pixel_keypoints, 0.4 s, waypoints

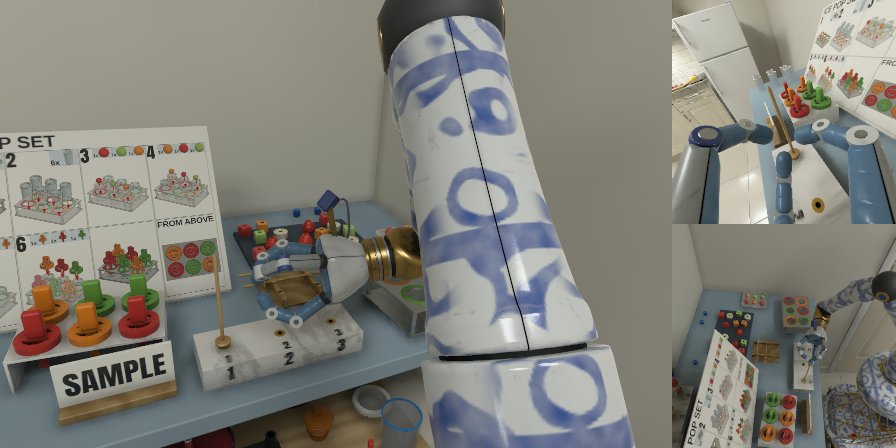R -107 78 589, -98 19 -10, -3 38 93, 27, tips 0 -21 133, 19 10 132, -18 11 133. Base. Camera 438, 5 -92 -40

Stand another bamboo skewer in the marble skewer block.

R511521519426572533430562543t500499500i500500500m500500500
